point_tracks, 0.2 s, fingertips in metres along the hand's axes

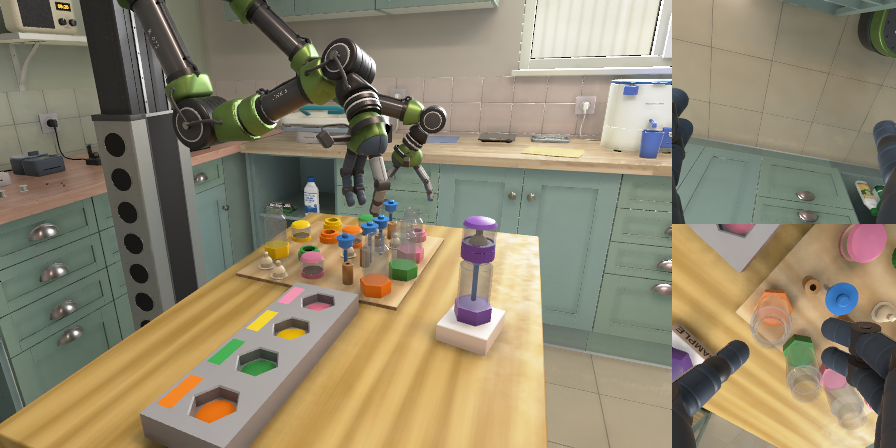R 51 -38 775, 0 94 33, -41 -30 86, 51, tips 0 -34 145, 12 34 146, -12 34 146. L 212 -91 1346, 2 94 33, -96 -7 26, 126, tips 0 75 145, 12 -74 147, -12 -74 147. Base. Camera 1262, -2 -94 -33
0: (365.7, 131.8, 0.735)
1: (374.2, 206.8, 0.744)
2: (355.3, 196.1, 0.805)
3 thumb: (0.000, -0.034, 0.145)
4 index: (0.012, 0.034, 0.146)
5 middle: (-0.012, 0.034, 0.146)
10: (406.1, 153.8, 1.306)
11: (381.0, 191.9, 1.365)
12: (429.4, 194.4, 1.327)
13 thumb: (0.000, 0.075, 0.145)
14 index: (0.012, -0.074, 0.147)
15 middle: (-0.012, -0.074, 0.147)
base: (0.000, 0.000, 0.000)

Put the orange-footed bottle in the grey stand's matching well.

0: (374.3, 141.6, 0.731)
1: (385.1, 217.2, 0.737)
2: (363.3, 205.0, 0.804)
3 thumb: (0.000, -0.038, 0.145)
4 index: (0.012, 0.037, 0.146)
5 middle: (-0.012, 0.037, 0.146)
10: (406.1, 153.8, 1.306)
11: (380.9, 191.8, 1.365)
12: (429.3, 194.4, 1.328)
